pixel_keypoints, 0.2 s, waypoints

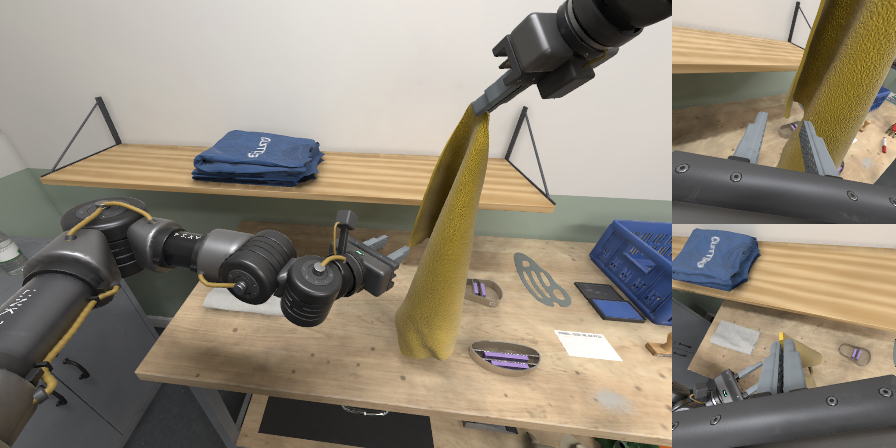R 211 -168 385, -26 19 95, 93 -20 30, 3. L 107 44 517, 68 -23 70, 72 39 -58, 38. Base. Head 6 34. Camera 832, 0 -82 -57

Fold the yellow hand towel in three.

R741213497643322500652320496 L519564508572541501547520501 B499500500 E499500
